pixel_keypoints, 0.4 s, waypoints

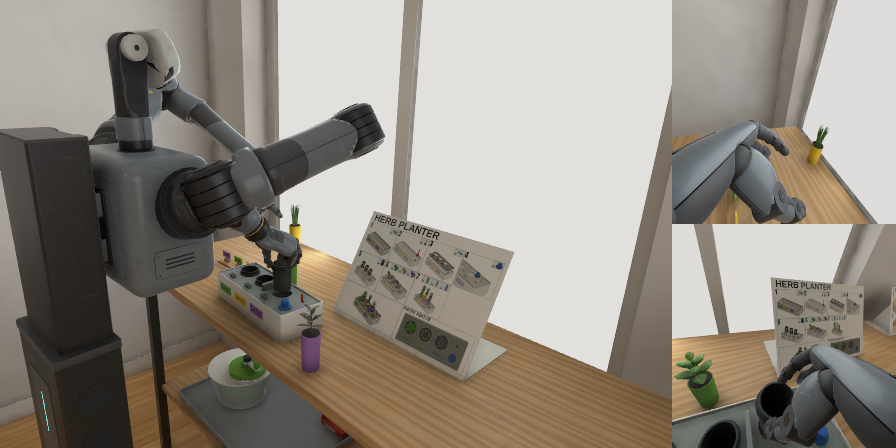R -137 103 1218, -8 73 68, 100 6 5, 30, tips 17 13 124, 26 74 125, 6 45 63, -14 43 57. L -205 -41 1490, 53 56 64, 64 24 -73, 41, tips 17 -7 124, 27 -85 125, 6 -44 74, -13 -40 67. Camera 616, 3 -96 -29

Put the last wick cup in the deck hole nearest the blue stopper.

R446522504440569504453571503t502512499i499489498m500500500r500500500 L411445499439481502431476497t500500500i500499500m500500500r500500500
